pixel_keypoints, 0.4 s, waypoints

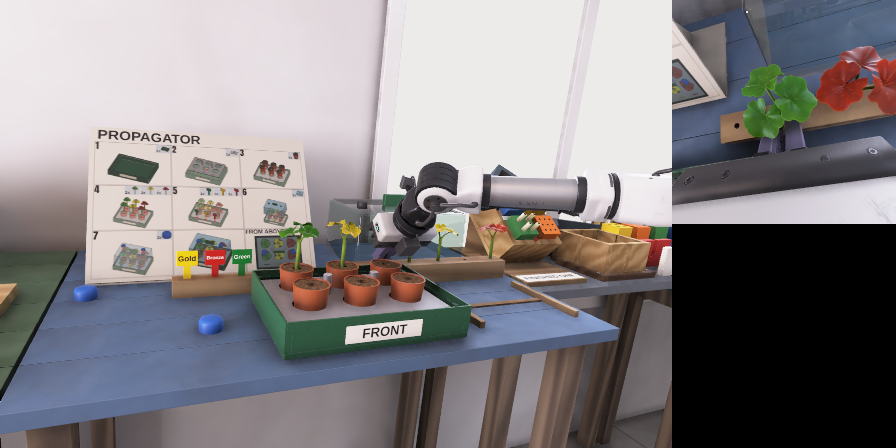R 90 63 888, -32 54 78, 92 0 38, 5. Base. Camera 301, 8 -97 -21

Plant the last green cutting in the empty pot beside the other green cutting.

R574388432537452437553452441
